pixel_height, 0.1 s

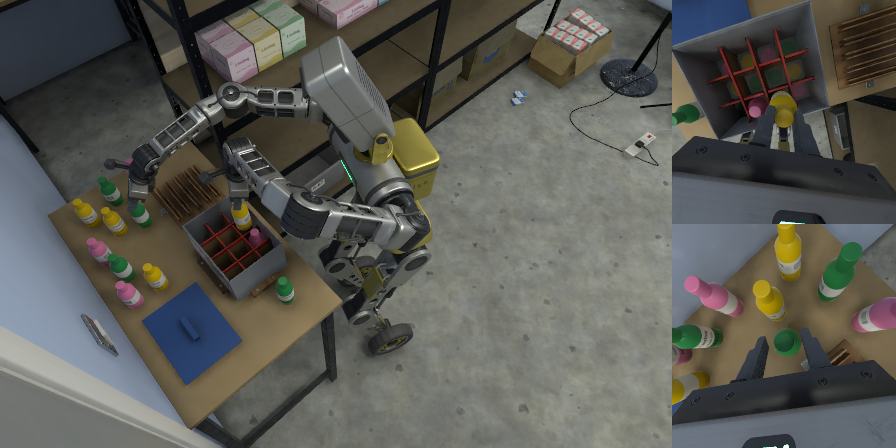R -644 1172 814, -52 85 -10, -20 0 98, 46. L -295 1075 743, -21 98 -4, -20 0 98, 25. Base. Camera 1295, -1 85 53, 100 2 0

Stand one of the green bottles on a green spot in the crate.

R131201121500500500474 L238207186500500500495 B500500500
